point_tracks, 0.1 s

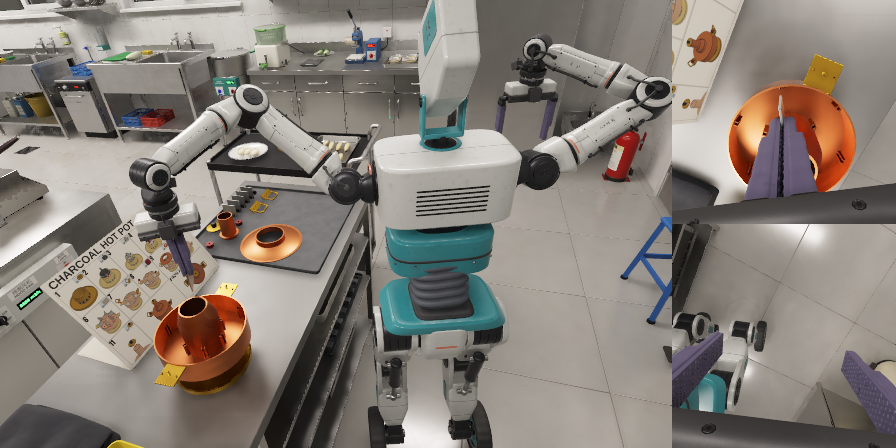R 569 -269 1238, 8 82 57, 100 -8 -2, 128. L -360 110 970, 8 82 57, 96 -22 17, 2. Base. Camera 859, -8 -82 -57
0: (527.0, 97.2, 1.169)
1: (495.4, 138.1, 1.239)
2: (543.7, 133.9, 1.236)
10: (170.6, 228.2, 0.902)
11: (190.9, 267.2, 0.972)
12: (181.6, 269.4, 0.969)
base: (0.000, 0.000, 0.000)

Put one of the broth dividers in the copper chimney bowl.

0: (527.0, 97.2, 1.169)
1: (495.5, 138.1, 1.239)
2: (543.8, 133.9, 1.236)
10: (173.6, 235.8, 0.913)
11: (193.1, 274.0, 0.983)
12: (184.7, 276.0, 0.980)
